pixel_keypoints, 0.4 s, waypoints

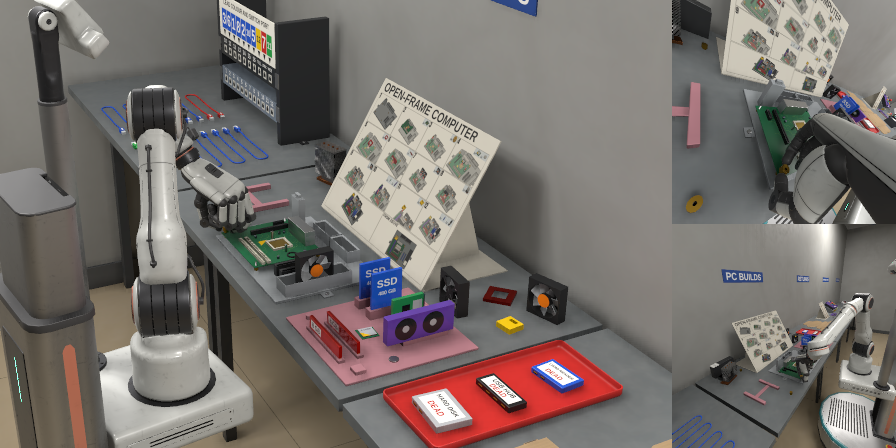R -259 22 2481, 0 90 43, 95 14 -30, 7, tips 25 45 155, 26 84 156, 9 62 102, -14 58 91, -30 57 81. Base. Camera 1888, 0 -91 -42

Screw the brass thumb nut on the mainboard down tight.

R388443500386511500394513500t485506500i514495500m500500500r500500499l500500500
